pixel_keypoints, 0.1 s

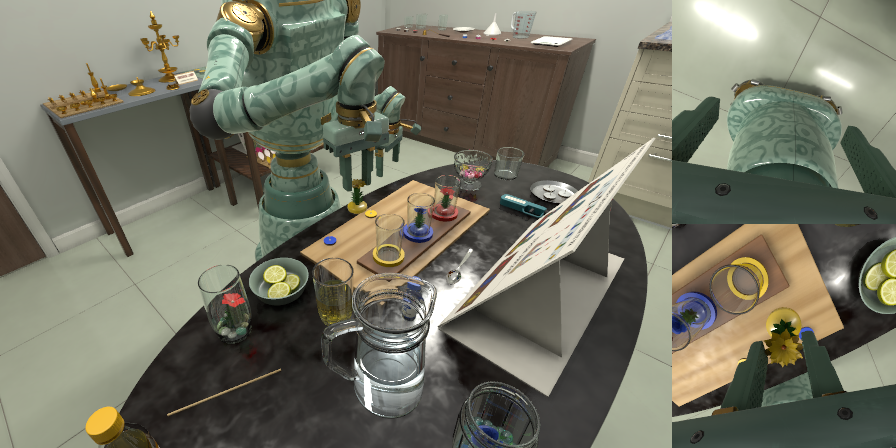R 40 -83 730, 4 81 59, -87 31 -37, 32. L 172 -195 1255, 5 81 58, -53 51 -68, 110. Base. Camera 1300, -5 -81 -58

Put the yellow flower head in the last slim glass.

R524345498533428500515440496 L552360500 B500500500
